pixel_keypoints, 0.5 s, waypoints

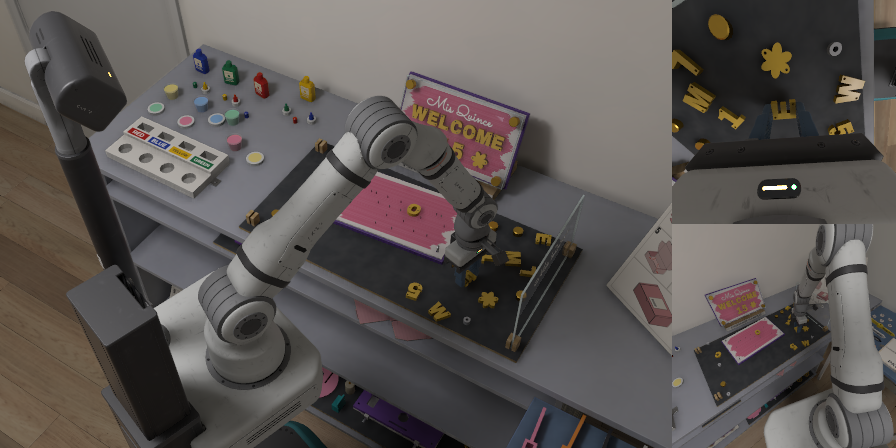R 290 114 1820, 5 67 74, -76 50 -40, 33. Base. Camera 1487, -5 -67 -74

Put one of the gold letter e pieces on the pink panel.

R618451531619497529610514529 B501500500
